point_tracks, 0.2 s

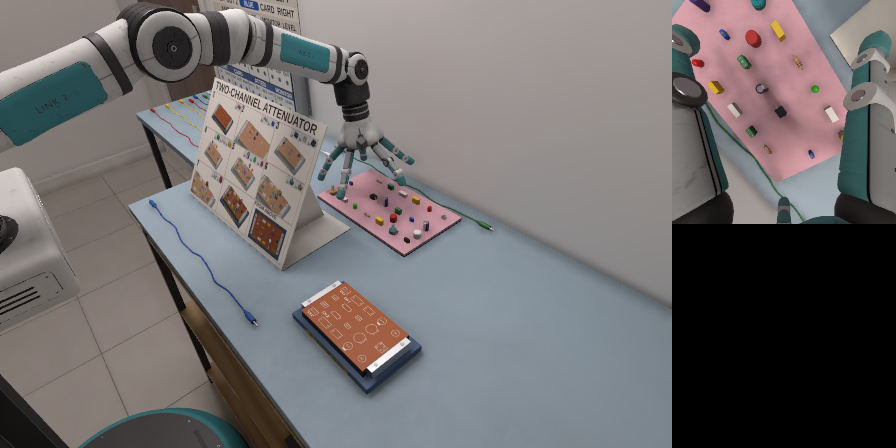R 77 -108 1031, 20 87 45, -58 -26 77, 158, tips 0 -117 127, 109 -35 133, 69 95 129, -70 96 129, -109 -35 133. Base. Camera 1403, -7 -79 -61
0: (358.1, 129.2, 0.977)
1: (392.7, 185.0, 0.963)
2: (344.7, 171.5, 1.100)
3: (0.000, -0.117, 0.127)
4: (0.109, -0.035, 0.133)
5: (0.069, 0.095, 0.129)
6: (-0.070, 0.096, 0.129)
7: (-0.109, -0.035, 0.133)
base: (0.000, 0.000, 0.000)

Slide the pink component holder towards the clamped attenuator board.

0: (358.3, 136.9, 0.991)
1: (392.5, 192.0, 0.977)
2: (345.1, 177.8, 1.114)
3: (0.000, -0.118, 0.126)
4: (0.112, -0.037, 0.128)
5: (0.070, 0.095, 0.128)
6: (-0.070, 0.096, 0.128)
7: (-0.112, -0.037, 0.128)
